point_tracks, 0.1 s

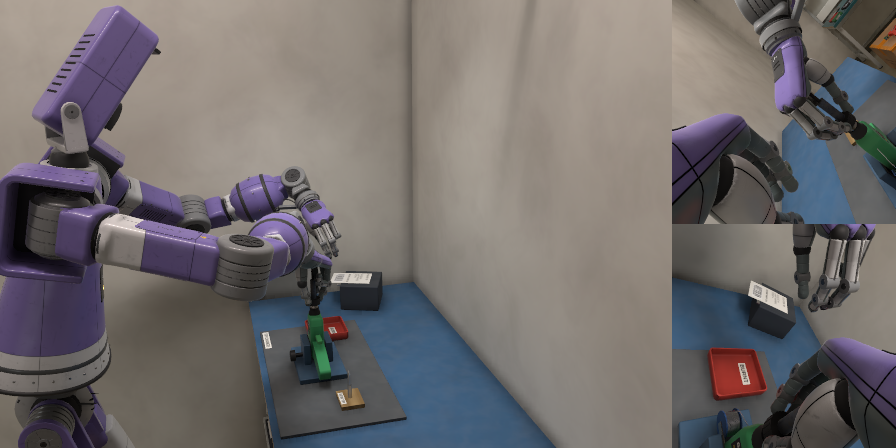R -54 171 1466, 4 96 29, 51 -27 82, 19, tips 17 30 124, 23 64 124, 6 65 125, -10 41 59. L -16 72 1586, 41 91 8, -23 2 97, 18, tips 15 -30 125, 24 -63 125, 6 -63 125, -10 -40 66. Base. Camera 771, -4 -95 -29
0: (309.2, 247.7, 1.431)
1: (307.3, 299.7, 1.450)
2: (316.4, 293.6, 1.482)
3: (0.017, 0.030, 0.124)
4: (0.023, 0.064, 0.124)
5: (0.006, 0.065, 0.125)
6: (-0.010, 0.041, 0.059)
10: (308.9, 208.1, 1.577)
11: (327.0, 251.5, 1.604)
12: (330.4, 251.8, 1.567)
13: (0.015, -0.030, 0.125)
14: (0.024, -0.063, 0.125)
15: (0.006, -0.063, 0.125)
16: (-0.010, -0.040, 0.066)
base: (0.000, 0.000, 0.000)

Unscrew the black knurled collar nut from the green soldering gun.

0: (309.8, 247.8, 1.430)
1: (311.7, 298.8, 1.454)
2: (313.7, 294.6, 1.476)
3: (0.016, 0.054, 0.115)
4: (0.022, 0.054, 0.121)
5: (0.006, 0.053, 0.120)
6: (-0.010, 0.041, 0.057)
10: (309.0, 208.1, 1.577)
11: (327.2, 251.5, 1.604)
12: (330.5, 251.9, 1.567)
14: (0.024, -0.063, 0.126)
15: (0.006, -0.064, 0.125)
